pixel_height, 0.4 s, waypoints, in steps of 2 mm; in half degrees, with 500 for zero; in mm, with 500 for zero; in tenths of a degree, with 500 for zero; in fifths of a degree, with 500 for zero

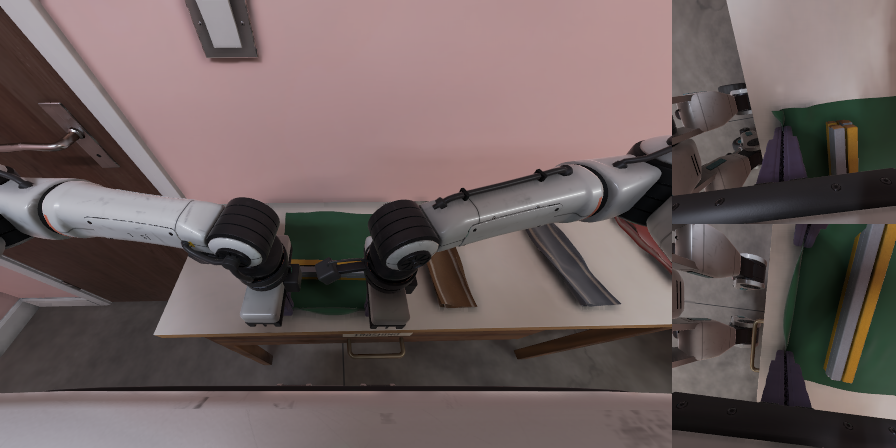R 71 459 143, 0 100 0, 0 0 100, 2. L -100 460 145, 0 100 0, 1 0 100, 2. Base. Head 0 52. Camera 1273, 0 79 61, 100 0 0

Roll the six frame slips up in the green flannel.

R371306410497501500502 L285304410497501500501 B500500500
